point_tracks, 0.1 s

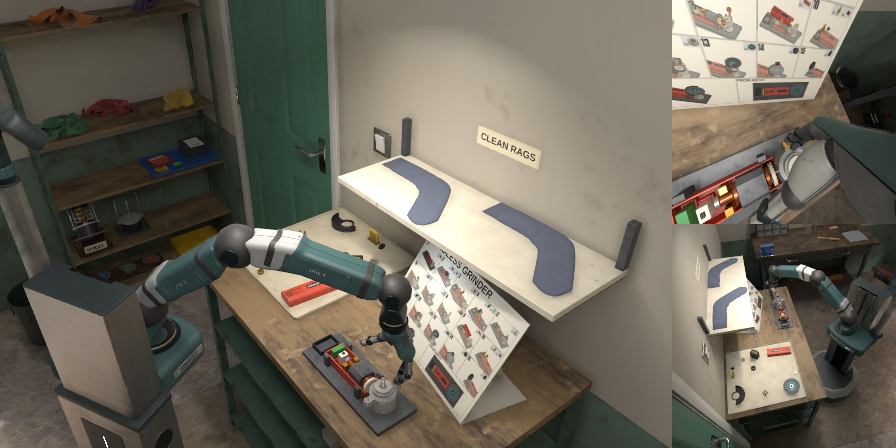R 112 327 1377, -50 54 68, 73 69 -2, 96, tips 15 -12 123, 21 105 124, 3 104 126. Base. Camera 1139, -2 -84 -54
0: (410.7, 338.1, 1.295)
1: (364.1, 341.6, 1.378)
2: (399.1, 374.7, 1.376)
3: (0.015, -0.012, 0.123)
4: (0.021, 0.105, 0.124)
5: (0.003, 0.104, 0.126)
base: (0.000, 0.000, 0.000)

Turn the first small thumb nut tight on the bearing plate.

0: (407.4, 344.0, 1.290)
1: (376.1, 333.3, 1.408)
2: (397.9, 377.0, 1.379)
4: (0.022, 0.106, 0.124)
5: (0.002, 0.115, 0.124)
